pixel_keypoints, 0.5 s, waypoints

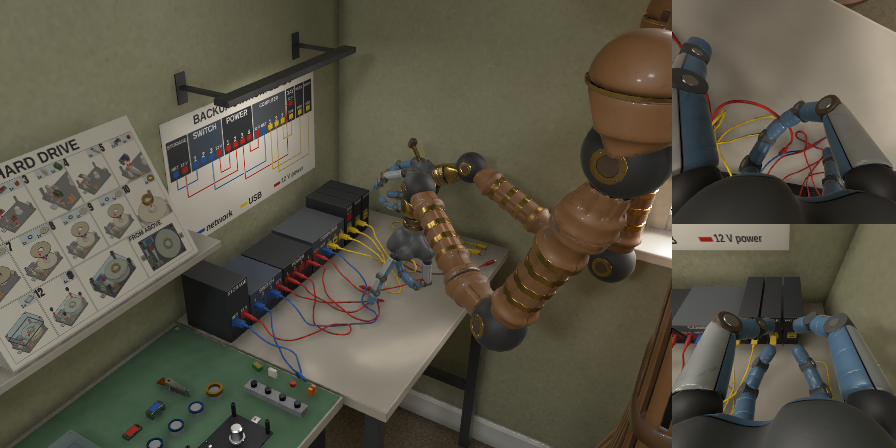R 143 -100 1904, -76 17 63, 65 34 68, 43, tips 0 -31 179, 31 0 179, 0 31 178, -31 0 179. L 191 159 1698, -1 87 50, 53 43 -73, 0, tips 0 6 161, 122 0 174, 1 -8 161, -118 0 176. Base. Camera 1011, 0 -87 -49

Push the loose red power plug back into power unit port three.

R582434500540440498555454501t500501500i500500500m500500500r499500500 L600525470594585475588579474t500487489i494500503m499520482r502500501 B500500500
